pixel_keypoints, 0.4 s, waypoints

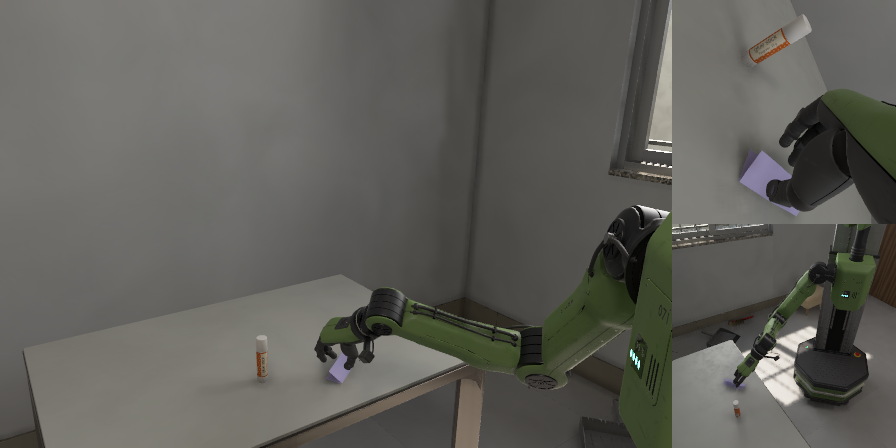R 11 290 1127, 10 76 64, -87 -24 43, 32, tips 16 33 124, 21 88 126, 4 72 126, -10 40 66. Camera 1101, 1 -96 -27

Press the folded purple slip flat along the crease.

R500649499514710500496698498t501507499i500504500m500501500r500500499
